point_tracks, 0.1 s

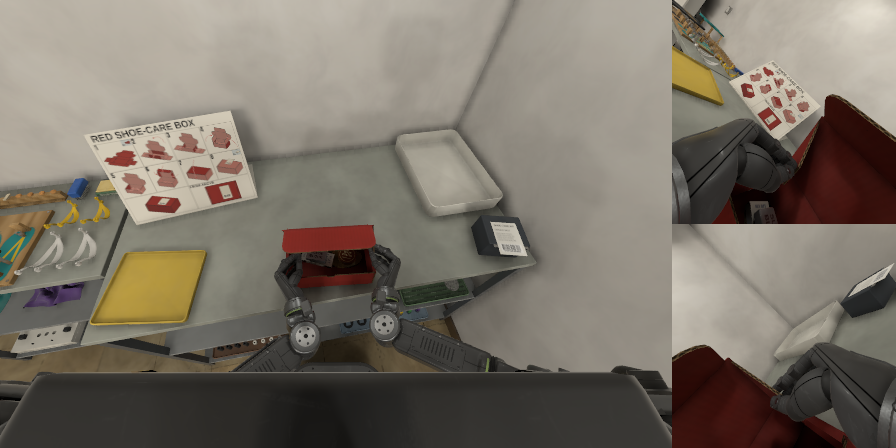R 101 63 650, -53 -69 50, 85 -43 30, 1, tips 12 31 104, 17 43 106, 2 45 106, -10 44 101, -23 42 91. L -99 85 636, 34 -76 56, 94 27 -20, 0, tips 12 -39 102, 18 -43 106, 3 -44 104, -10 -42 101, -23 -41 92. Base. Head 0 56. Camera 713, 0 -56 -83
0: (403.1, 283.3, 0.590)
1: (369.9, 248.6, 0.647)
2: (376.2, 245.0, 0.654)
3: (0.012, 0.031, 0.104)
4: (0.017, 0.043, 0.106)
5: (0.002, 0.045, 0.106)
6: (-0.010, 0.044, 0.101)
7: (-0.023, 0.042, 0.091)
10: (275.0, 298.5, 0.569)
11: (300.5, 256.9, 0.634)
12: (293.5, 254.6, 0.638)
13: (0.012, -0.039, 0.102)
14: (0.018, -0.043, 0.106)
15: (0.003, -0.044, 0.104)
16: (-0.010, -0.042, 0.101)
17: (-0.023, -0.041, 0.092)
base: (0.000, 0.000, 0.000)
head: (-0.001, 0.977)

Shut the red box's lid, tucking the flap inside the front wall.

0: (405.5, 286.3, 0.597)
1: (372.3, 252.1, 0.655)
2: (378.2, 248.7, 0.662)
3: (0.015, 0.050, 0.097)
4: (0.016, 0.033, 0.102)
5: (0.003, 0.037, 0.101)
6: (-0.010, 0.045, 0.101)
10: (273.0, 302.0, 0.574)
11: (298.7, 260.6, 0.640)
12: (291.9, 258.2, 0.644)
13: (0.013, -0.040, 0.102)
14: (0.017, -0.037, 0.104)
15: (0.004, -0.043, 0.105)
16: (-0.010, -0.043, 0.102)
17: (-0.023, -0.040, 0.092)
head: (0.002, 0.976)
